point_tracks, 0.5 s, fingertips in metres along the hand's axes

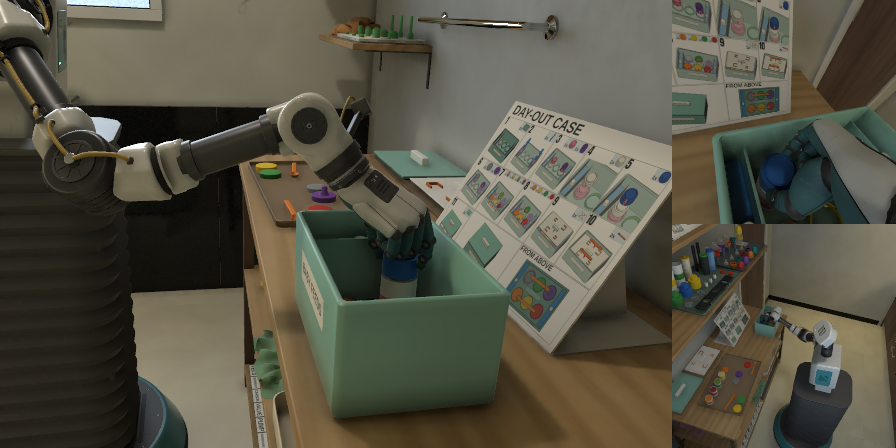R 90 43 808, 13 79 60, 86 21 -46, 28, tips 14 17 124, 14 74 125, 6 45 63, -10 43 56, -22 42 51. Base. Camera 1186, 4 -94 -34
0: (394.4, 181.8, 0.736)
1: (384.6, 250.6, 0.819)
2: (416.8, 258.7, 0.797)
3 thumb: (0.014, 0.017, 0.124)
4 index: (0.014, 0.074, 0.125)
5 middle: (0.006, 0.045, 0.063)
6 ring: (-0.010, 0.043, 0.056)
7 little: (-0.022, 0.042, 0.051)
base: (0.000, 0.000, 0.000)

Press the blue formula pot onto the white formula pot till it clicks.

0: (391.4, 195.9, 0.742)
1: (387.0, 264.0, 0.822)
2: (408.9, 269.8, 0.807)
3 thumb: (0.018, 0.052, 0.113)
4 index: (0.020, 0.039, 0.113)
6 ring: (-0.011, 0.042, 0.056)
7 little: (-0.021, 0.042, 0.051)
base: (0.000, 0.000, -0.001)
